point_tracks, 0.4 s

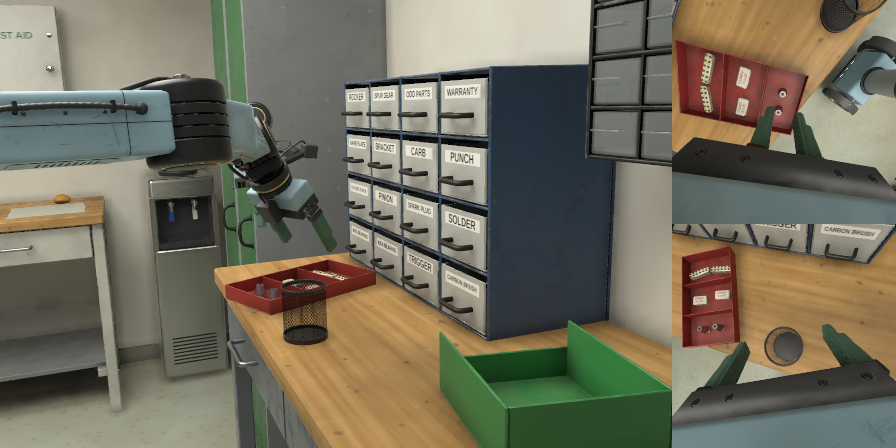R -51 26 1123, 40 73 55, 73 11 -68, 102. L -140 -8 1338, 12 99 9, -74 15 -66, 27. Camera 420, -4 -98 -19
0: (274.7, 185.5, 1.057)
1: (282.2, 233.5, 1.164)
2: (330.8, 242.6, 1.082)
10: (260.2, 161.5, 1.327)
11: (258.5, 220.6, 1.322)
12: (276.8, 217.3, 1.353)

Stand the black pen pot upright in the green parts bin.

0: (275.5, 213.7, 1.081)
1: (283.7, 255.7, 1.192)
2: (333.0, 264.8, 1.113)
10: (260.3, 161.8, 1.327)
11: (258.5, 220.9, 1.323)
12: (276.8, 217.6, 1.354)
